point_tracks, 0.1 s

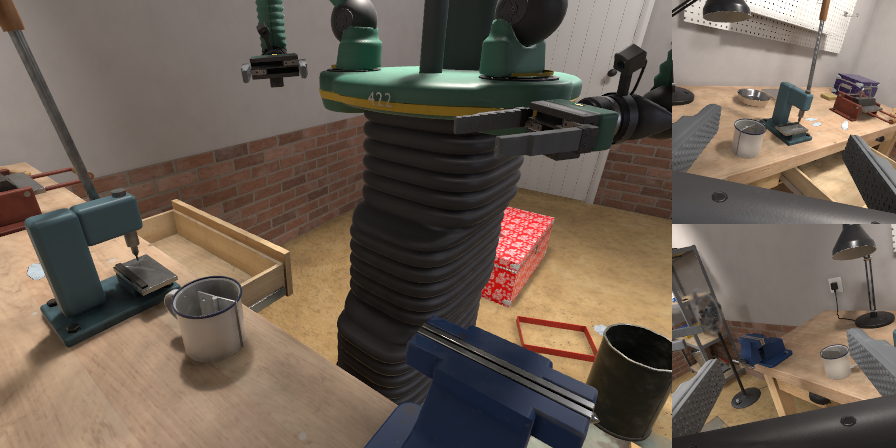R -129 -317 793, 14 49 -86, -99 11 -9, 110. L 193 -118 496, -99 13 -7, -12 -45 89, 110. Base. Camera 1253, -2 -90 -44
0: (274.0, 65.3, 0.896)
1: (304.5, 70.3, 0.799)
2: (242.7, 75.1, 0.787)
10: (567.1, 123.3, 0.505)
11: (460.7, 123.1, 0.554)
12: (507.3, 146.4, 0.438)
base: (0.000, 0.000, 0.000)

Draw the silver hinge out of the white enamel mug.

0: (273.7, 65.4, 0.895)
1: (304.1, 70.4, 0.798)
2: (242.3, 75.2, 0.786)
10: (567.0, 123.7, 0.504)
11: (460.5, 123.4, 0.553)
12: (507.1, 147.0, 0.438)
base: (0.022, -0.052, 0.049)
